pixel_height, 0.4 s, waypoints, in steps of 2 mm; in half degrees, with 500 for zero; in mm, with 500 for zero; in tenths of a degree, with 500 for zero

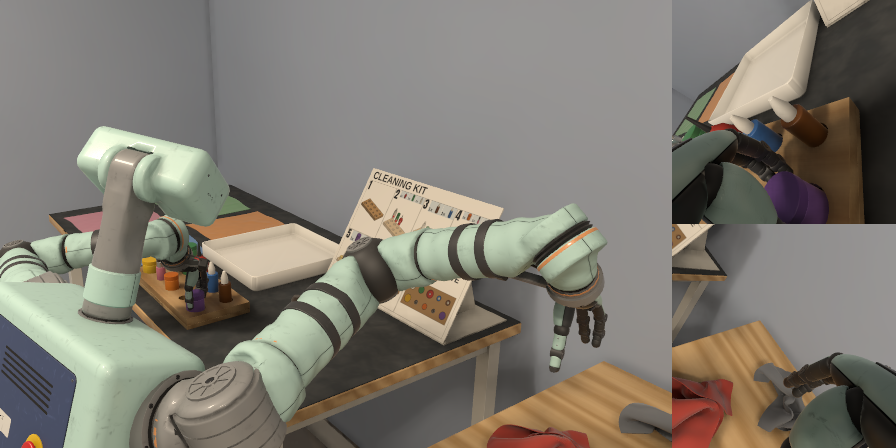R 309 428 767, 0 100 0, 70 0 72, 81, tips 13 -10 103, 18 89 104, 3 90 105. L -302 612 1319, 0 100 0, -19 0 -98, 46, tips 13 -10 105, 18 -68 105, 3 -68 105. Base. Camera 1461, 0 32 95, 100 0 0

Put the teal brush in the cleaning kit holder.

R572350516500500500500 L195298424500500500513t500506500i500493500m500494500
